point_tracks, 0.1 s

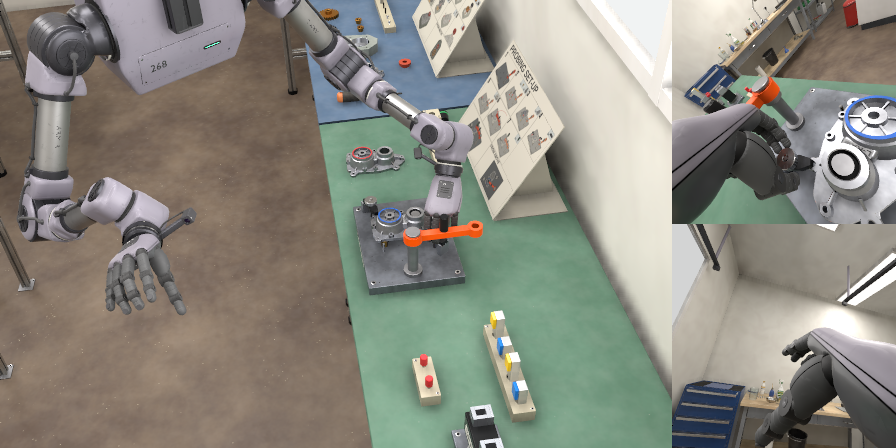R -265 121 1204, 44 84 -33, -27 -22 -94, 96, tips 15 -12 123, 26 105 124, 5 106 125, -16 106 122, -40 102 103. L 234 15 1855, 7 74 66, 31 -65 69, 36, tips 14 -21 124, 23 -72 126, 5 -72 125, -11 -40 65, -27 -37 59. Base. Camera 1333, -7 -75 -66
0: (134.1, 236.2, 1.243)
1: (179.2, 307.0, 1.259)
2: (143.2, 297.2, 1.150)
3: (0.015, -0.012, 0.123)
4: (0.026, 0.105, 0.124)
5: (0.005, 0.106, 0.125)
6: (-0.016, 0.106, 0.122)
7: (-0.040, 0.102, 0.103)
10: (435.0, 190.0, 1.775)
11: (437.1, 221.6, 1.874)
12: (431.7, 237.3, 1.835)
13: (0.014, -0.021, 0.124)
14: (0.023, -0.072, 0.126)
15: (0.005, -0.072, 0.125)
16: (-0.011, -0.040, 0.065)
17: (-0.027, -0.037, 0.059)
base: (0.000, 0.000, 0.000)

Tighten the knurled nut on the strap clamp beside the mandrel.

0: (133.8, 236.2, 1.244)
1: (179.0, 307.0, 1.259)
2: (143.0, 297.2, 1.150)
10: (434.8, 189.8, 1.776)
11: (432.2, 221.3, 1.877)
12: (436.0, 237.2, 1.834)
13: (0.015, -0.021, 0.124)
16: (-0.012, -0.040, 0.066)
